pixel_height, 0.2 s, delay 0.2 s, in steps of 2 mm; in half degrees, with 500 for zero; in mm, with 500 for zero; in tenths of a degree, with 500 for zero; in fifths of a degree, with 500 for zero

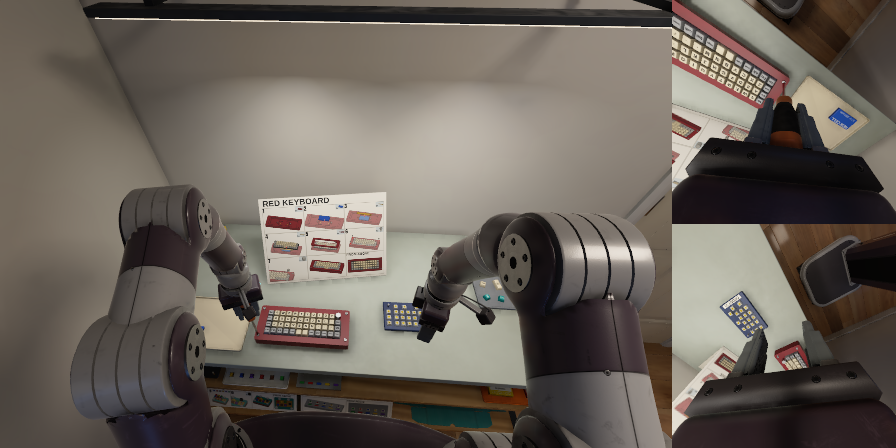R 208 658 323, 0 100 -1, -39 -1 -92, 50. L -232 739 400, -1 100 0, -95 -1 -33, 30. Base. Head 4 45. Camera 1769, 0 71 70, 100 0 0

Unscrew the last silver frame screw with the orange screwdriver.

R426324556 L248311514501394500470 B500500500
